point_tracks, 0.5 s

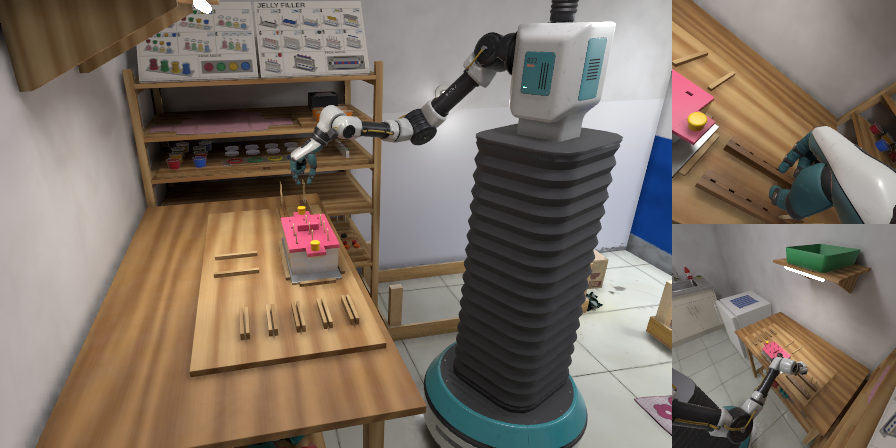R -106 -141 1523, 1 92 39, -99 7 -15, 9, tips 15 30 125, 15 64 125, 6 43 74, -10 40 66, -21 39 59. Base. Camera 630, -2 -92 -39
0: (301.3, 143.8, 1.477)
1: (306.9, 179.7, 1.526)
2: (298.2, 180.2, 1.521)
3: (0.015, 0.030, 0.125)
4: (0.015, 0.064, 0.125)
5: (0.006, 0.043, 0.074)
6: (-0.010, 0.040, 0.066)
7: (-0.021, 0.039, 0.059)
base: (0.000, 0.000, 0.000)

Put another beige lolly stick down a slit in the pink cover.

0: (301.5, 141.0, 1.552)
1: (307.1, 175.1, 1.602)
2: (298.8, 175.7, 1.596)
4: (0.015, 0.064, 0.126)
